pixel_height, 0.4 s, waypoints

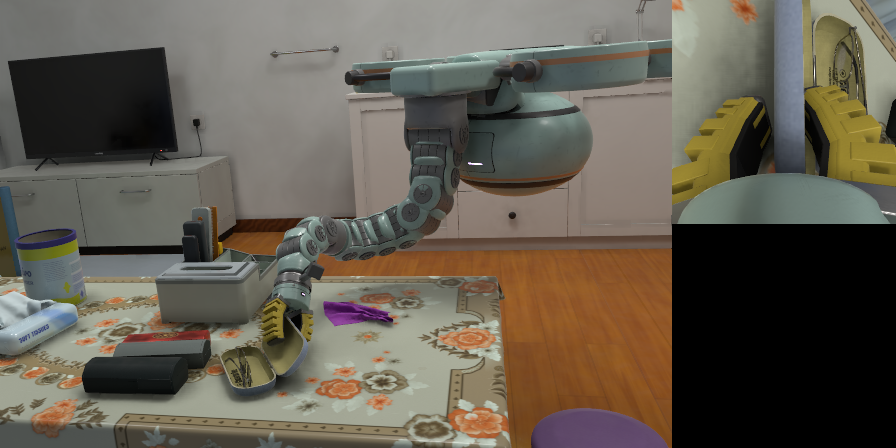R -122 454 1027, -12 62 -78, -71 -60 -37, 22. Camera 487, -2 24 97, 100 7 0

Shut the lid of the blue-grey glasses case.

R286340034502504492478
